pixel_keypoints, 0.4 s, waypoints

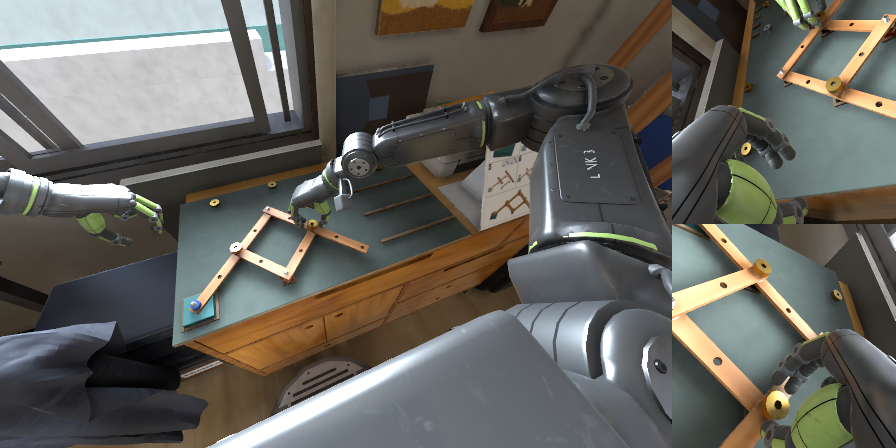R -62 -4 567, 0 63 78, -99 -10 8, 33, tips 15 23 124, 24 71 126, 6 71 125, -10 41 66, -22 40 59. L -396 21 454, 0 63 78, -75 52 -41, 36, tips 14 -22 124, 23 -73 126, 6 -72 125, -10 -40 66, -21 -39 60. Base. Head -21 51. Camera 500, 0 -63 -78

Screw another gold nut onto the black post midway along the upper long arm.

R471443502484492515468501486t500500500i500501500m500500500r500500499l501499501 L256448501290525501320503501t500500500i500500500m500500500r500500500l500500500 E501500
